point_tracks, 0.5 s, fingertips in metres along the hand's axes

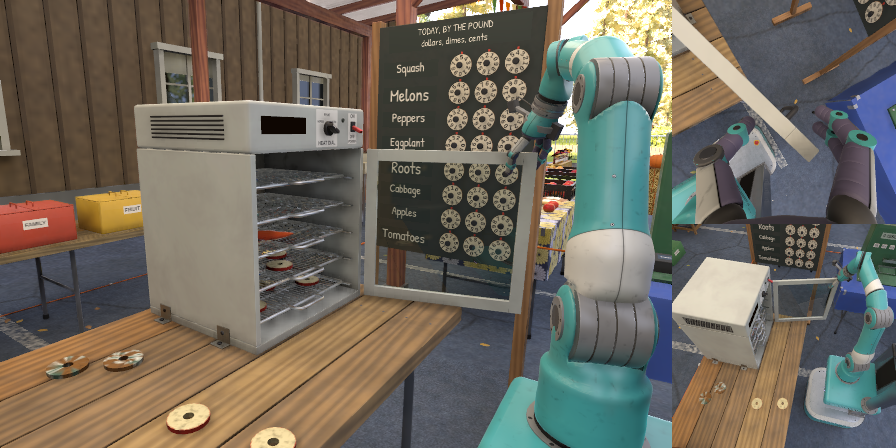R 399 -125 933, -10 75 65, 86 -26 44, 60, tips 0 -37 123, 10 38 124, -10 37 123. Camera 1125, 1 -98 -21
0: (544.0, 113.5, 0.856)
1: (508.0, 168.5, 0.916)
2: (533.2, 161.0, 0.951)
3 thumb: (0.000, -0.037, 0.123)
4 index: (0.010, 0.038, 0.124)
5 middle: (-0.010, 0.037, 0.123)

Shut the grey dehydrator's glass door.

0: (538.3, 112.7, 0.857)
1: (501.7, 167.1, 0.918)
2: (527.9, 160.3, 0.952)
3 thumb: (0.000, -0.038, 0.122)
